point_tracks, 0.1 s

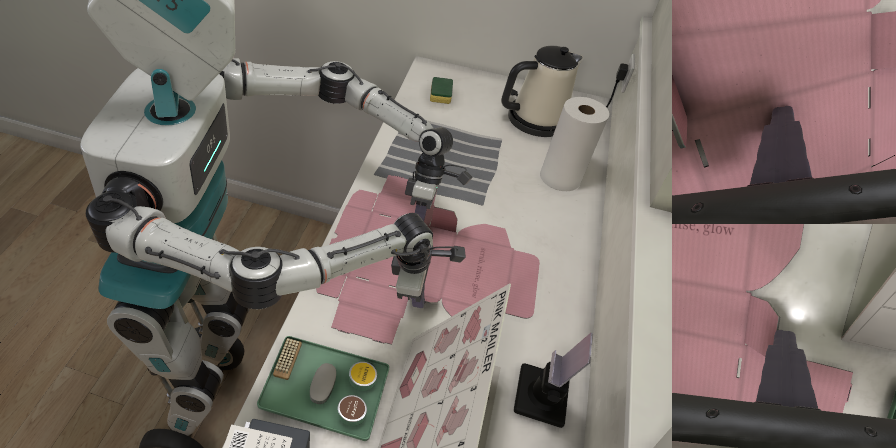R 179 167 1407, 15 58 80, -28 80 -53, 0. L 188 49 1580, -16 92 37, -25 32 -91, 0. Base. Camera 1179, 4 -69 -72
0: (414.7, 271.4, 1.310)
1: (418.4, 296.1, 1.412)
2: (416.5, 304.1, 1.401)
10: (422.6, 197.1, 1.536)
11: (411.8, 244.5, 1.571)
12: (413.0, 241.6, 1.589)
base: (0.000, 0.000, 0.000)

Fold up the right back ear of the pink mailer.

0: (418.3, 264.6, 1.325)
1: (423.1, 282.1, 1.434)
2: (421.3, 290.5, 1.426)
10: (422.3, 202.1, 1.545)
11: (411.2, 249.0, 1.580)
12: (412.4, 246.1, 1.598)
